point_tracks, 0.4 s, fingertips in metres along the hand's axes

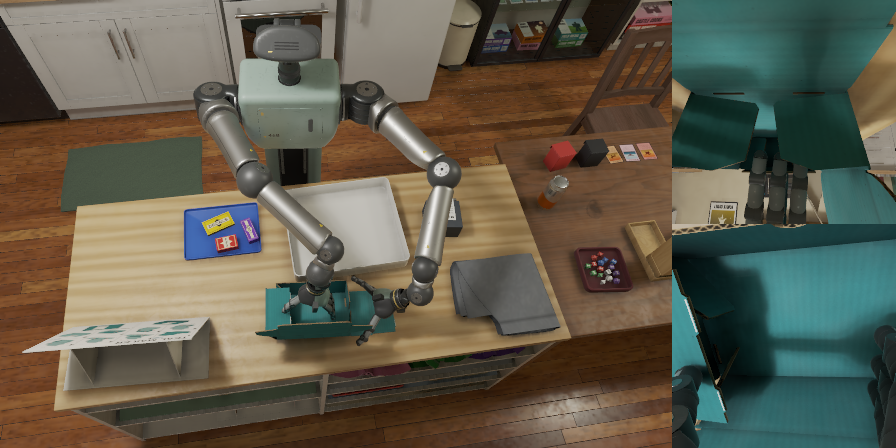R -82 265 1577, -17 57 81, 98 4 18, 126, tips 0 -74 146, 23 74 147, 0 74 147, -23 74 147. L 61 274 1599, -78 32 53, -2 84 -54, 126, tips 0 101 126, 23 -102 129, 0 -102 129, -23 -102 129. Base. Camera 1584, 4 -49 -87
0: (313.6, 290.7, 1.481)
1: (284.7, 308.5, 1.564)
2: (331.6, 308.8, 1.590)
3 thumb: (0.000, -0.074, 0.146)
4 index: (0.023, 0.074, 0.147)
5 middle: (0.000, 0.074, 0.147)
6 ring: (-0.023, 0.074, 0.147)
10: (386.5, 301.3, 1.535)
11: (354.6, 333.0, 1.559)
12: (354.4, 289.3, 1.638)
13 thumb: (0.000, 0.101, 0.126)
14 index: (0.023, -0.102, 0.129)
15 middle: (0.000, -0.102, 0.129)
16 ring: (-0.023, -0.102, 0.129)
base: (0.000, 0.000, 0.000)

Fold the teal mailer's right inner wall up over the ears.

0: (310.8, 293.9, 1.489)
1: (285.9, 311.5, 1.578)
2: (329.3, 310.7, 1.596)
3 thumb: (0.000, -0.068, 0.148)
4 index: (0.023, 0.074, 0.146)
10: (385.6, 301.0, 1.538)
11: (353.7, 332.5, 1.563)
12: (353.6, 288.9, 1.641)
13 thumb: (0.000, 0.103, 0.124)
base: (0.000, 0.000, -0.001)
